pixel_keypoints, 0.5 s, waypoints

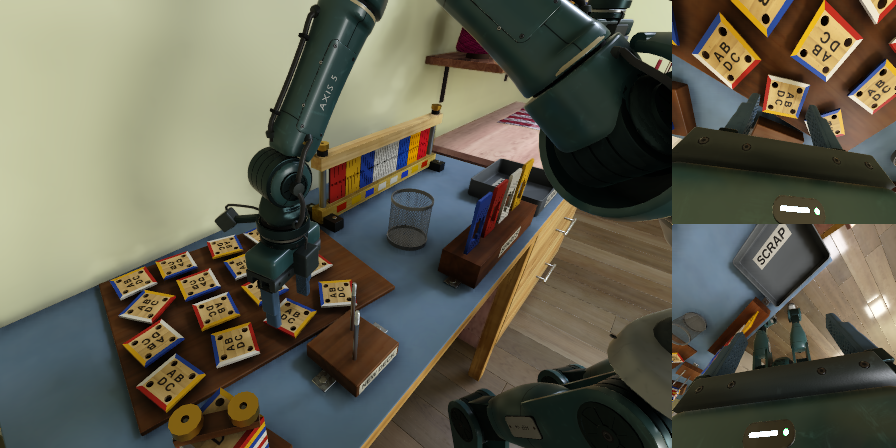R 515 -295 738, -2 84 53, 96 -14 25, 110. L -71 119 532, -2 85 53, 49 -46 74, 65. Base. Camera 439, 2 -84 -53

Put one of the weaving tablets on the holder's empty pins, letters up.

R764194500 L449538526468605522436658524 B500500500
